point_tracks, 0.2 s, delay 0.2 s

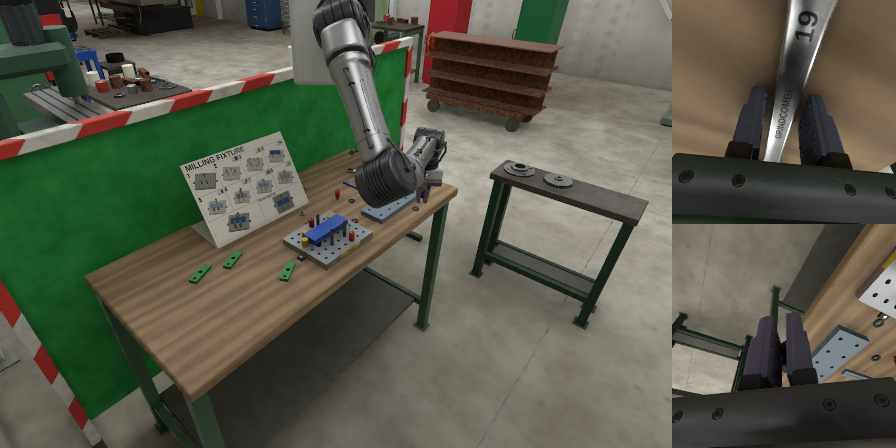R 253 -80 1194, 1 83 56, -100 -4 8, 8. L 168 -227 1819, 2 83 56, 45 -51 73, 30. Base. Camera 1739, -1 -82 -57
0: (425.5, 158.7, 1.126)
1: (425.6, 196.0, 1.193)
2: (415.8, 195.7, 1.195)
10: (373.2, 147.7, 1.751)
11: (374.4, 170.2, 1.837)
12: (370.1, 174.8, 1.800)
base: (0.000, 0.000, 0.000)

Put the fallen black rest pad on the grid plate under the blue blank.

0: (426.3, 157.6, 1.130)
1: (425.0, 194.8, 1.197)
2: (418.0, 194.6, 1.199)
10: (373.3, 146.4, 1.747)
11: (374.5, 168.9, 1.835)
12: (370.0, 173.8, 1.796)
